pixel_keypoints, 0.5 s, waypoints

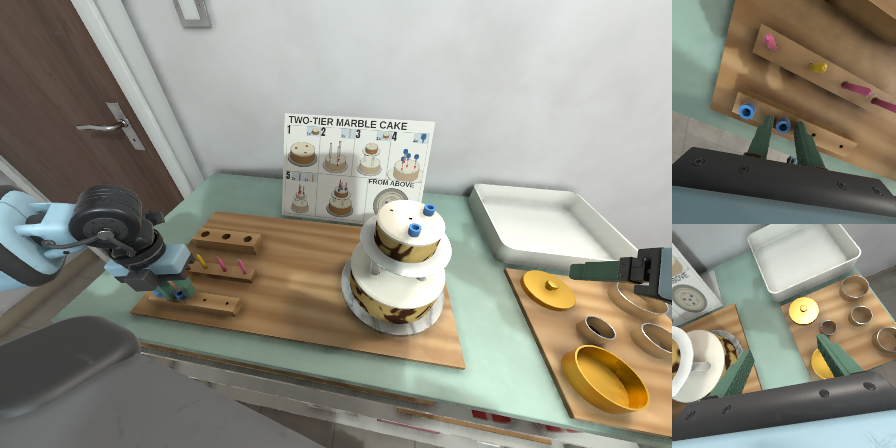R 368 75 282, 20 20 96, 94 25 -25, 88. L -324 140 463, 0 73 68, 100 -4 4, 30. Base. Head 20 43. Camera 473, 0 -73 -68

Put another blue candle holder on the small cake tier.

R904602499 L312547508353600507336601508 B500500500 E500500
